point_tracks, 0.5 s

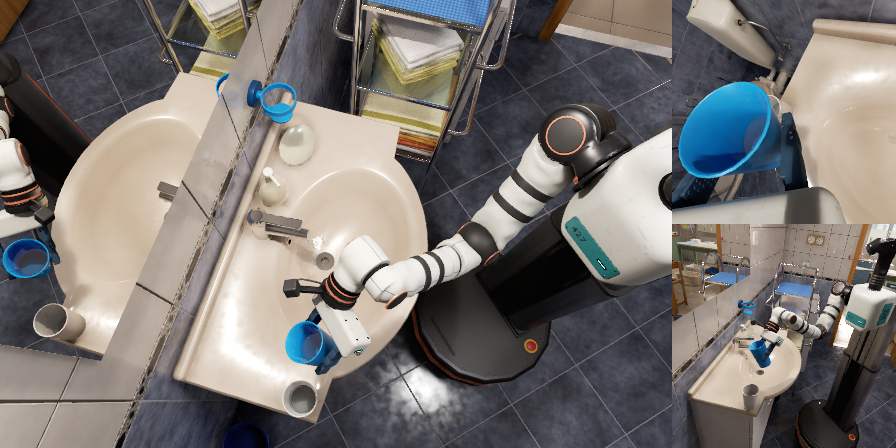R -56 209 895, -49 72 49, -46 -70 55, 67. Camera 1984, 0 -35 -94
0: (336.8, 292.9, 0.836)
1: (315.3, 353.4, 0.871)
2: (295.9, 315.4, 0.919)

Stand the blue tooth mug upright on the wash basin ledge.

0: (347.1, 253.8, 0.886)
1: (305.7, 298.1, 0.926)
2: (296.2, 262.4, 0.958)
